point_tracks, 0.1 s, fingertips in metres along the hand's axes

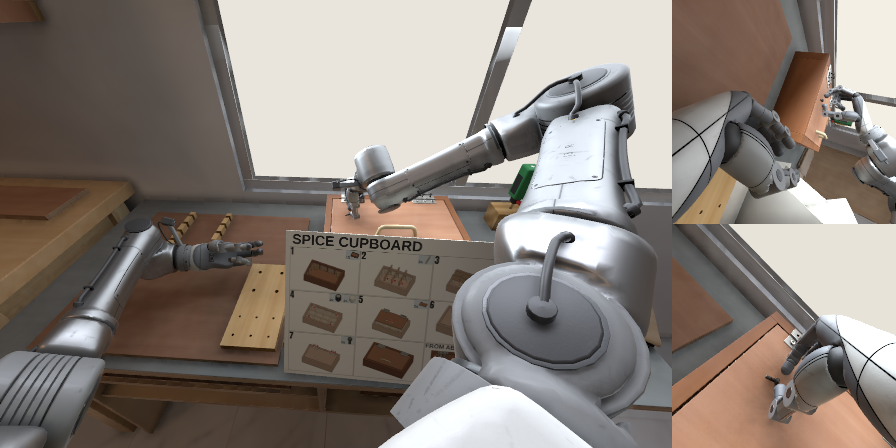R 47 -35 793, 0 77 63, -20 -62 76, 6, tips 17 35 122, 18 67 124, 7 47 80, -11 44 71. L -206 57 649, 92 -13 -36, -38 -15 -91, 24, tips 15 -30 134, 26 -70 135, 6 -70 136, -11 -44 71. Base. Head -41 39. Camera 591, 0 -77 -63
0: (352.5, 175.8, 0.717)
1: (351.9, 213.8, 0.784)
2: (349.8, 208.8, 0.803)
3 thumb: (0.017, 0.035, 0.122)
4 index: (0.018, 0.067, 0.124)
5 middle: (0.007, 0.047, 0.080)
6 ring: (-0.011, 0.044, 0.071)
10: (214.2, 250.6, 0.692)
11: (245.0, 245.7, 0.628)
12: (257.1, 247.0, 0.669)
13 thumb: (0.015, -0.030, 0.134)
14 index: (0.026, -0.070, 0.135)
15 middle: (0.006, -0.070, 0.136)
16 ring: (-0.011, -0.044, 0.071)
base: (0.000, 0.000, 0.000)
head: (-0.715, 0.682)

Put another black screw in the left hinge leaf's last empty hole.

0: (352.5, 177.2, 0.719)
1: (351.9, 215.0, 0.785)
2: (349.7, 209.8, 0.805)
10: (214.3, 250.6, 0.692)
11: (245.0, 245.7, 0.628)
12: (257.1, 247.0, 0.669)
head: (-0.712, 0.683)
